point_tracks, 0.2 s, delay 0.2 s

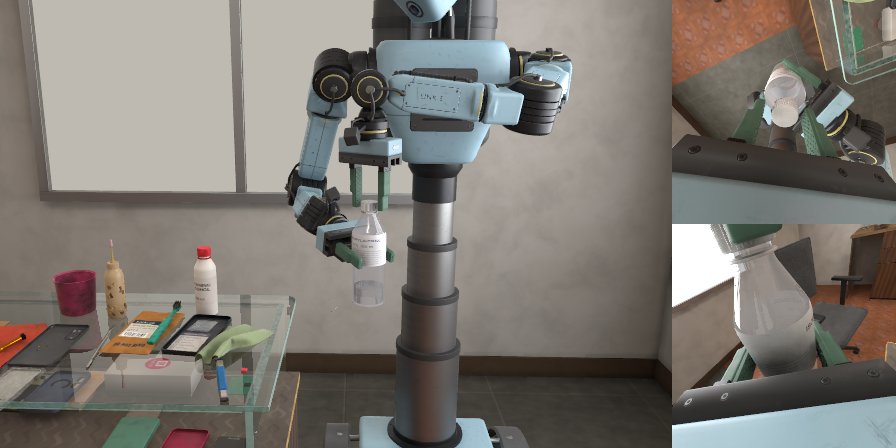R 71 65 1243, 53 39 -75, -84 14 -52, 63. L 64 -41 1229, 1 97 24, -79 -14 60, 48. Camera 493, 0 -97 -25
0: (338.4, 231.9, 1.333)
1: (389.9, 253.7, 1.265)
2: (354.3, 261.0, 1.221)
10: (368.9, 136.9, 1.199)
11: (354.3, 199.0, 1.249)
12: (384.0, 203.3, 1.208)

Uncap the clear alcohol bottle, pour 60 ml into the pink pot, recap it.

0: (338.4, 231.8, 1.333)
1: (388.7, 253.8, 1.264)
2: (355.5, 260.6, 1.223)
10: (368.9, 136.9, 1.199)
11: (357.3, 199.4, 1.245)
12: (380.8, 202.8, 1.213)
